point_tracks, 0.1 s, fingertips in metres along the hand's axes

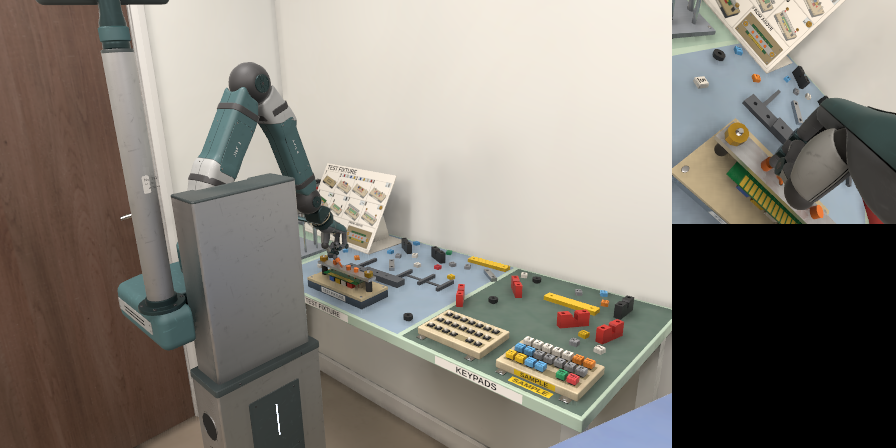R 0 100 1554, 6 95 30, 68 -26 69, 0, tips 21 44 80, 18 46 124, 6 43 74. Base. Camera 1518, -6 -95 -30
0: (332.6, 218.1, 1.518)
1: (332.8, 256.7, 1.547)
2: (337.2, 254.7, 1.561)
3 thumb: (0.021, 0.044, 0.080)
4 index: (0.018, 0.046, 0.124)
5 middle: (0.006, 0.043, 0.074)
base: (0.000, 0.000, 0.000)

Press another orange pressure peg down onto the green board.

0: (332.6, 222.8, 1.521)
1: (332.7, 261.2, 1.549)
2: (337.1, 259.2, 1.563)
3 thumb: (0.021, 0.045, 0.080)
4 index: (0.017, 0.049, 0.125)
